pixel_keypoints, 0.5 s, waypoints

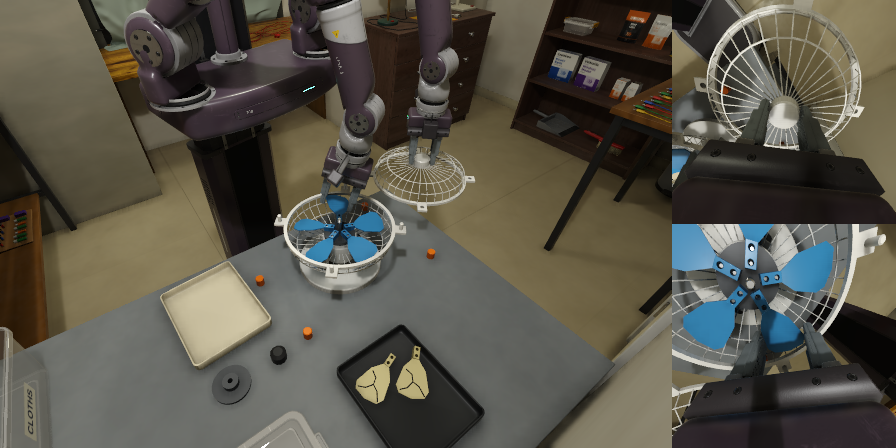R 3 -55 808, -21 64 74, -95 -30 -2, 53. L 216 -166 893, 1 73 68, 99 7 -9, 41. Base. Camera 632, -2 -74 -68

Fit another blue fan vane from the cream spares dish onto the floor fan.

R512402504515470503487457505 L591333499595401500574399499 B500500500
